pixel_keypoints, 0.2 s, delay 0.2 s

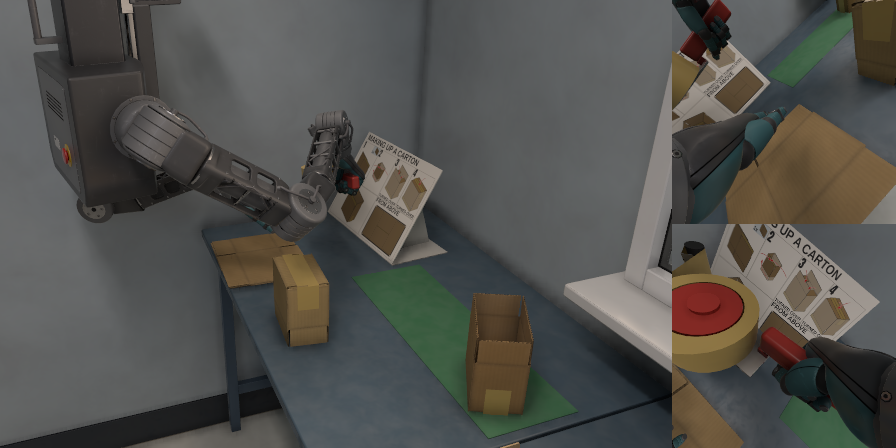R 9 -66 1738, -29 93 24, 79 9 60, 0, tips 37 76 97, 20 40 77, 5 35 67, -9 30 64. L -236 38 1770, -13 91 39, -99 -7 -16, 30, tips 55 -104 75, 26 -144 97, 4 -153 102, -18 -145 98. Base. Camera 1652, 1 -91 -41

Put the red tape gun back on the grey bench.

R516413506500475507506475507t497515483i499497492m500502496r500500496 L418459500407518500422520500t500500500i500500500r500500500 B500500500
